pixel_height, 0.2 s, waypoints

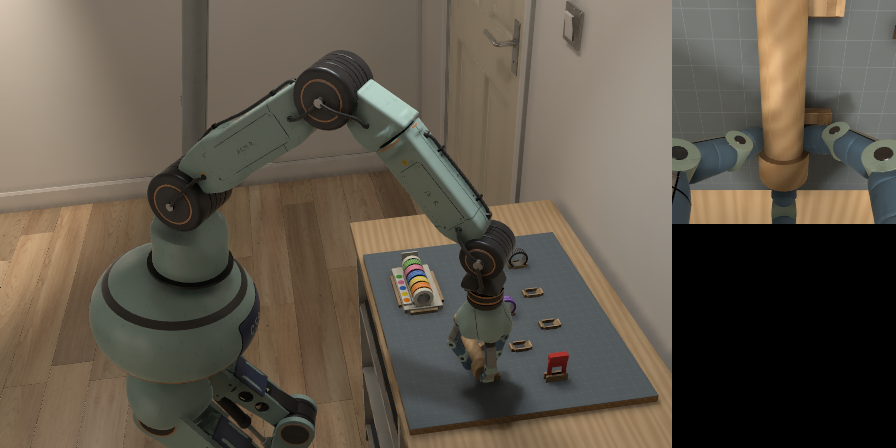R 200 975 1012, 1 100 1, 93 0 -38, 27, tips 0 -22 146, 19 10 146, -19 11 146. Base. Camera 1041, -3 55 84, 100 6 0

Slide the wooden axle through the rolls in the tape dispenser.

R458355061500500501485t500515493i479489488m520489489 B500500500
